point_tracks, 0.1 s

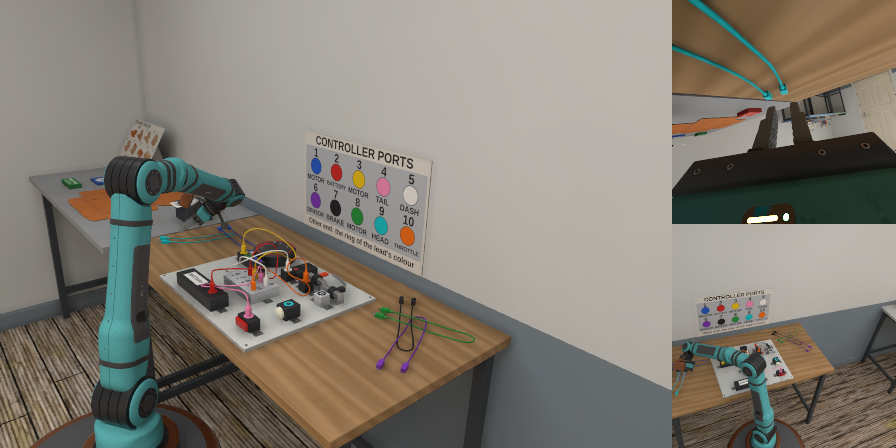R -563 14 1904, -81 57 13, 8 34 -94, 19. Base. Camera 725, 3 -94 -33
0: (207.3, 208.3, 1.888)
1: (182.7, 225.1, 1.922)
2: (180.7, 228.7, 1.886)
base: (0.000, 0.000, 0.000)

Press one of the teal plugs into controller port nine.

0: (204.4, 212.1, 1.894)
1: (179.6, 228.6, 1.926)
2: (177.6, 232.3, 1.890)
